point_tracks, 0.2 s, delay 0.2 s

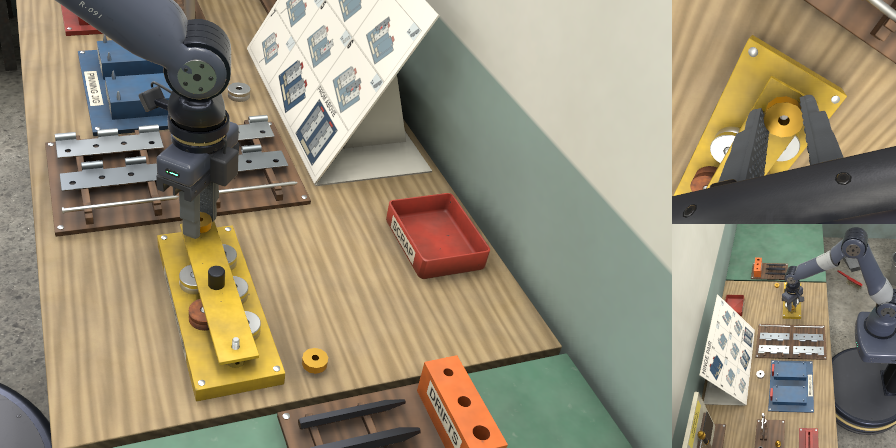R -171 -6 1013, -10 77 63, 41 -55 73, 29. Base. Camera 719, 10 -77 -64
0: (198.0, 138.5, 0.937)
1: (188.4, 228.8, 0.995)
2: (208.9, 207.6, 1.031)
base: (0.000, 0.000, 0.000)

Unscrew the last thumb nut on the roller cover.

0: (198.6, 138.0, 0.938)
1: (193.1, 233.6, 0.989)
2: (205.4, 202.2, 1.039)
